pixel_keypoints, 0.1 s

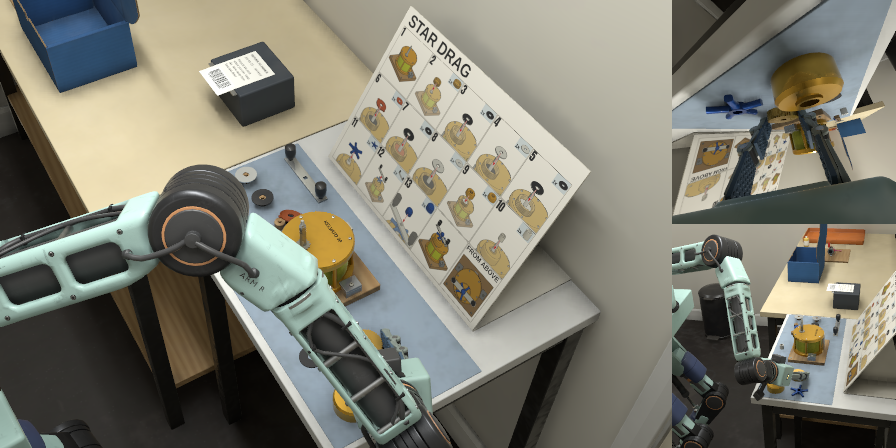R 44 173 1233, -16 -26 95, -98 13 -12, 49. Base. Camera 1857, 1 -65 -76

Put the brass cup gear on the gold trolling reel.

R547733500551673499509683500 B500500500
